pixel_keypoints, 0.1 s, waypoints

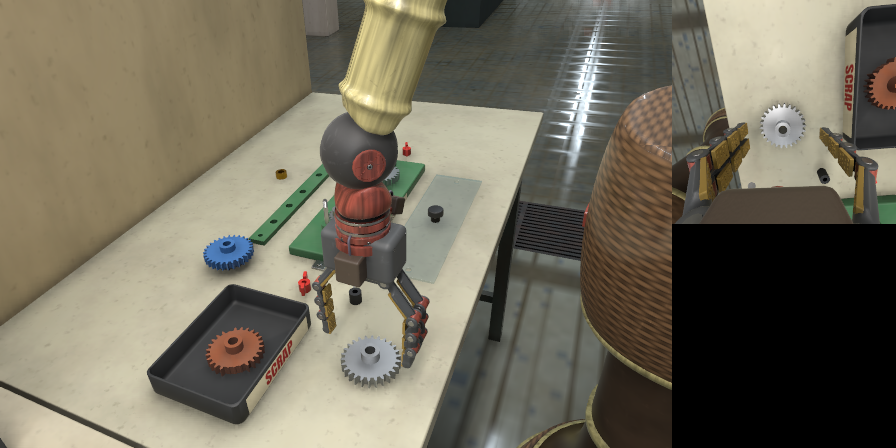R 45 152 711, 7 83 55, -88 -20 42, 109. Base. Camera 571, -8 -83 -55

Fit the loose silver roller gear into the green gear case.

R529586519565703528503671507 B500500500
